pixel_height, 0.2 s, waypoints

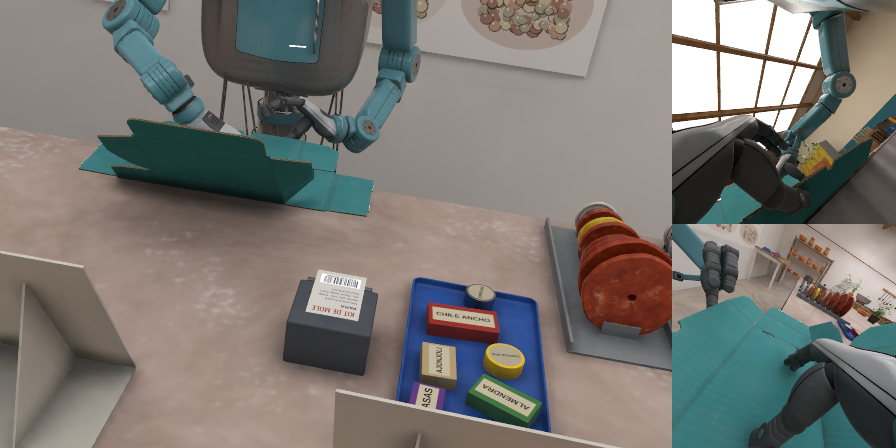R -138 730 1452, 11 97 20, 95 -4 -31, 96, tips 17 -9 122, 21 105 124, 4 107 125. L -59 685 1587, -83 33 -45, 30 94 15, 64, tips 16 -5 124, 21 -84 125, 4 -84 125. Base. Camera 747, 6 50 87, 99 -12 0

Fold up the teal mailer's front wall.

R225171007502500501500t502502501i500500500m500497501 L269117093504500493488t499495500i500500500m500500500 B500500500
